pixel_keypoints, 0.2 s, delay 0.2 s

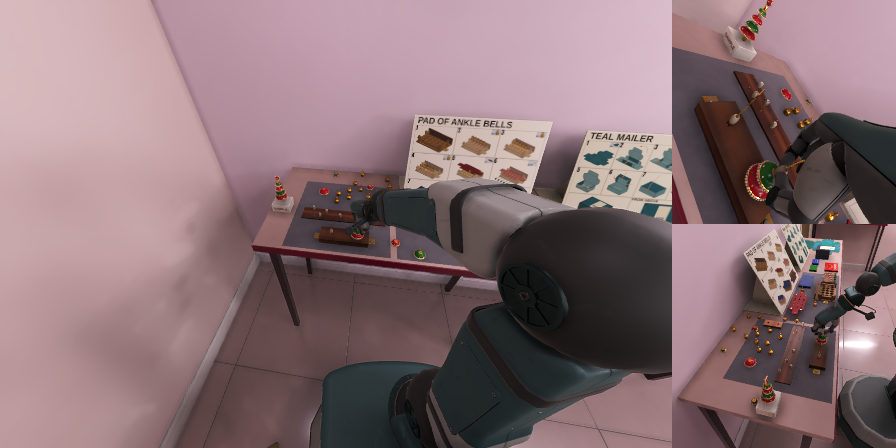R 75 11 718, 6 63 78, -29 -73 62, 0, tips 18 35 106, 18 57 109, 6 43 67. Base. Camera 579, 0 -70 -71

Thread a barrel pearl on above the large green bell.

R523464501523509496520498505t500496500i499508499m500500505
